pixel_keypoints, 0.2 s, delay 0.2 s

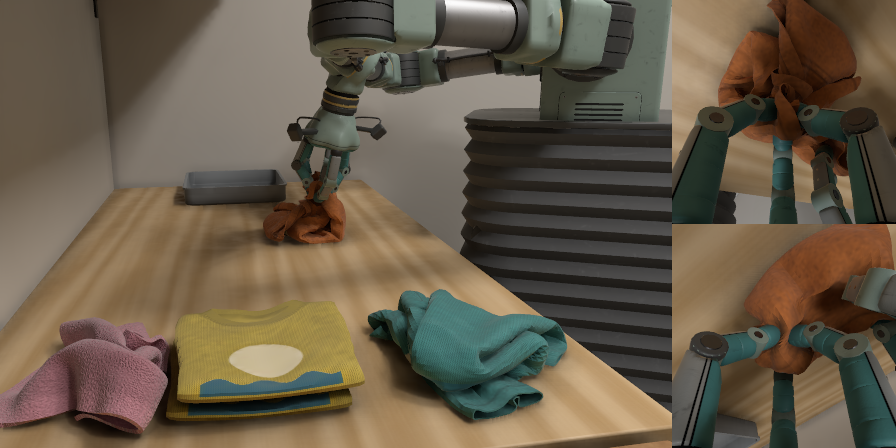R -29 -73 1165, -22 98 0, -76 -17 -63, 6, tips 0 -12 144, 9 5 144, -9 4 144. L -30 -52 1084, -22 90 38, -95 -29 13, 6, tips 0 11 143, 11 -2 143, -9 -7 143. Base. Camera 289, 0 -97 -24

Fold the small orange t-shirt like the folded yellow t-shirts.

R514367506504462504496459507t500510495i487492491m513493492 L518379507490470506511481504t500479486i470514475m527518476 B500500500
